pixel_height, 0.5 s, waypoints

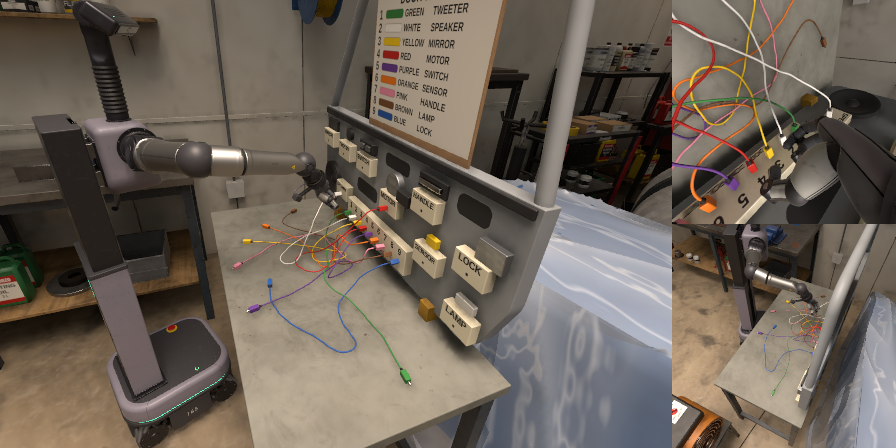R 17 493 1003, 72 67 -18, -18 42 89, 16, tips 14 20 90, 14 59 92, 6 37 62, -8 34 55. Base. Camera 673, 1 48 88, 100 -3 0

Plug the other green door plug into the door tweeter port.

R336208181t500500500i500500499m500500500r500500500 B445383398
